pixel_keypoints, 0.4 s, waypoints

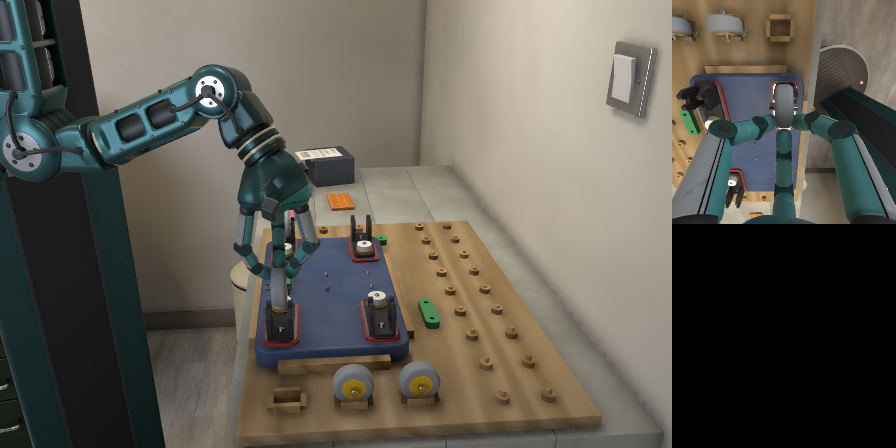R -78 57 795, 2 92 40, -90 -17 41, 11, tips 0 -18 151, 16 9 151, -5 3 146. Base. Camera 1323, -1 -92 -40

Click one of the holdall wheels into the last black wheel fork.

R428436515447560510436558506t501510495i489490493m500500500 B500500500
